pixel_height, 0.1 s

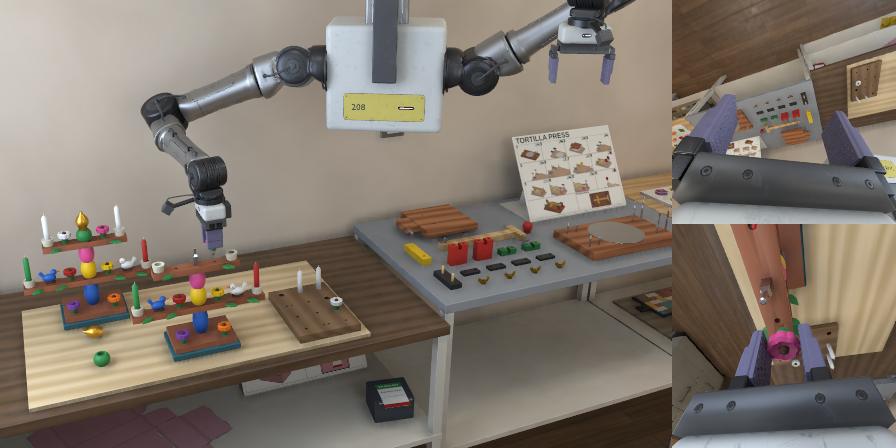R -301 747 1685, 0 100 1, -39 -1 92, 32. L 500 318 1548, 0 100 0, -99 0 11, 94. Base. Camera 1037, 0 39 92, 100 0 0

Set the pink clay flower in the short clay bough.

R212240288500500500496 L578075719 B500500500
